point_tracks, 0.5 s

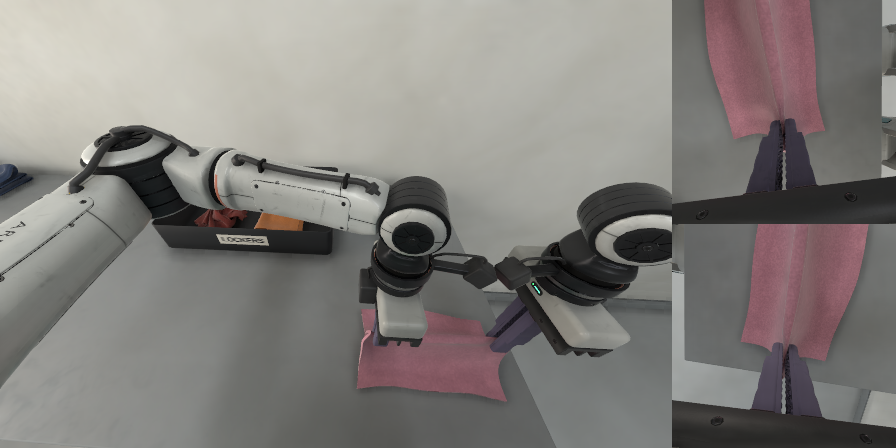R 273 197 376, -1 76 65, 5 -65 76, 5. L 76 190 383, 0 77 64, -6 64 -76, 5. Base. Head 6 43. Camera 475, 0 -73 -68
0: (540.6, 301.9, 0.298)
1: (501.4, 348.0, 0.366)
2: (494.0, 332.5, 0.385)
10: (390.4, 294.9, 0.306)
11: (380.1, 341.8, 0.374)
12: (378.8, 327.0, 0.393)
base: (0.000, 0.000, 0.000)
head: (0.099, 0.750)

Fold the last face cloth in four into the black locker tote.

0: (551.2, 296.9, 0.257)
1: (508.0, 355.2, 0.318)
2: (500.4, 341.1, 0.335)
10: (376.1, 288.5, 0.265)
11: (367.7, 347.5, 0.326)
12: (366.9, 334.0, 0.342)
head: (0.101, 0.749)
